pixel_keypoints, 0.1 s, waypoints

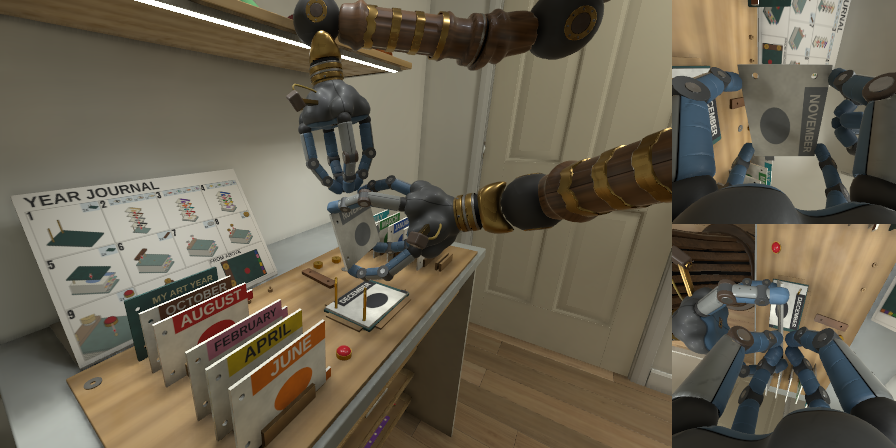R 18 -76 584, 18 96 20, -25 -15 96, 11, tips 0 -16 178, 15 1 178, 1 15 178, -15 -1 178. L 49 10 594, -82 14 55, -55 -45 -70, 148, tips 0 86 179, 81 -2 179, 2 -81 179, -84 2 179. Base. Camera 1168, -1 -95 -30

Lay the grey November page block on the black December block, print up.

R504322529518418513510418544t500489501i512499500m499511501r488500500 L584491501503477510542530492t500492501i491507500m495512500r510495500 B500499500
